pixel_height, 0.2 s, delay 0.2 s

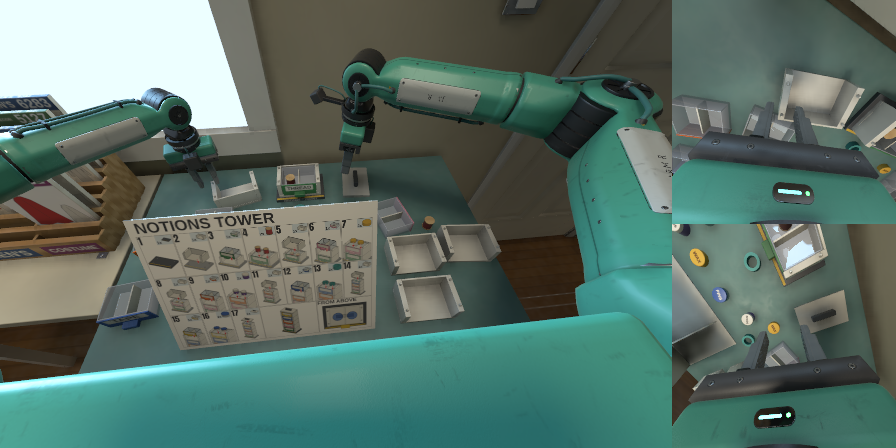R 29 419 497, -12 99 2, 17 0 99, 48. L -358 493 502, 0 100 -1, 93 0 38, 30. Base. Head -6 54. Camera 588, 0 81 58, 100 0 0

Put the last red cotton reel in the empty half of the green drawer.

R392174159497526491500 L207180095500500500500 B500500500 E500500
